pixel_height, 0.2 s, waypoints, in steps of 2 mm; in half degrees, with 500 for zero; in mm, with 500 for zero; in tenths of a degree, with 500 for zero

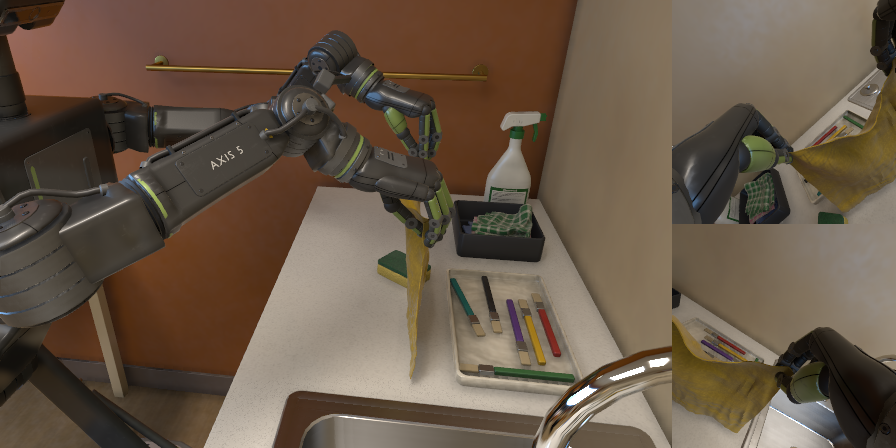R 115 310 585, 31 95 9, 95 -30 -7, 0, tips 16 46 121, 22 57 125, 4 55 124, -12 52 122, -27 54 109. L 142 282 785, 32 94 -12, -87 34 35, 0, tips 11 -43 125, 17 -50 125, 3 -49 126, -12 -47 121, -28 -49 109. Base. Camera 1483, 0 46 89, 100 0 0

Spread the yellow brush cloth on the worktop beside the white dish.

R432226589491500498500t502511495i499490496m500498499r500500500l500500500 L428165592499488499500t506472489i502516494m501508496l500500500 B500500500
